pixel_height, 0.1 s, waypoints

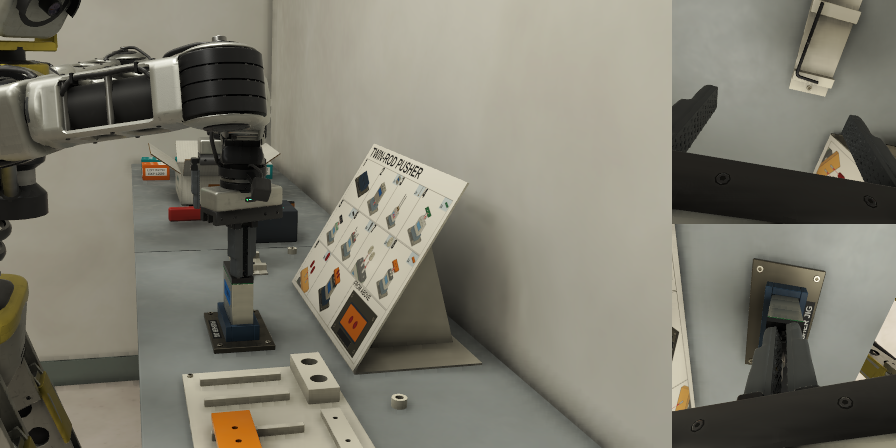R -129 320 1101, 0 100 0, -79 0 -61, 7. L -197 294 1461, 0 100 0, 97 0 26, 110. Base. Camera 436, 1 22 98, 100 -3 0

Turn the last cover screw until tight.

R241267115500603500493 L227200142501501500500 B500500500
